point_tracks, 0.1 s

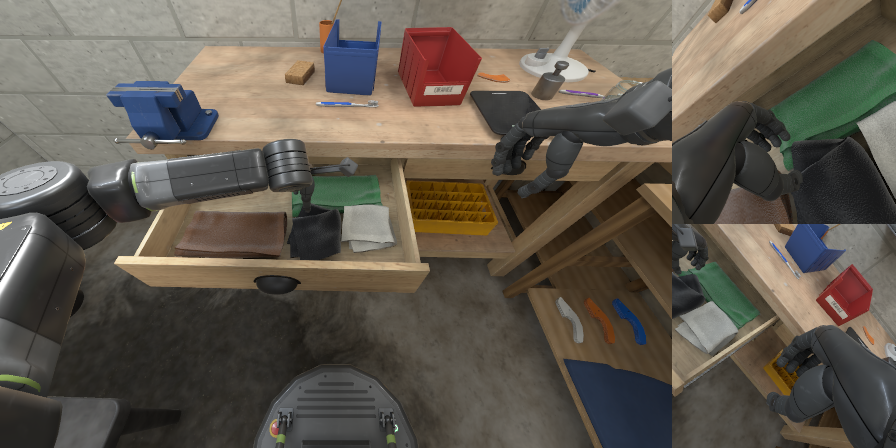R 273 -71 379, 0 59 81, -31 -77 56, 35, tips 15 22 124, 21 72 125, 4 72 125, -12 72 121, -28 75 109. L -72 -62 613, 0 58 81, 10 81 -58, 40, tips 15 -19 124, 21 -75 125, 4 -74 125, -12 -75 122, -28 -77 109. Base. Head 0 46. Camera 1269, 0 -59 -81
0: (575.2, 98.8, 0.282)
1: (526.6, 189.1, 0.364)
2: (501.1, 165.3, 0.394)
3: (0.015, 0.022, 0.124)
4: (0.021, 0.072, 0.125)
5: (0.004, 0.072, 0.125)
6: (-0.012, 0.072, 0.121)
7: (-0.028, 0.075, 0.109)
10: (300.4, 159.4, 0.516)
11: (306.4, 207.2, 0.595)
12: (305.6, 188.9, 0.631)
13: (0.015, -0.019, 0.124)
14: (0.021, -0.075, 0.125)
15: (0.004, -0.074, 0.125)
16: (-0.012, -0.075, 0.122)
17: (-0.028, -0.077, 0.109)
base: (0.000, 0.000, 0.000)
head: (0.001, 0.799)

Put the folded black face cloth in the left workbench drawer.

0: (575.3, 98.9, 0.282)
1: (526.6, 189.1, 0.364)
2: (501.2, 165.3, 0.394)
10: (295.8, 164.2, 0.513)
11: (303.2, 211.5, 0.593)
12: (301.1, 193.0, 0.628)
14: (0.020, -0.075, 0.125)
15: (0.004, -0.075, 0.125)
16: (-0.012, -0.075, 0.121)
17: (-0.028, -0.076, 0.110)
head: (-0.002, 0.798)
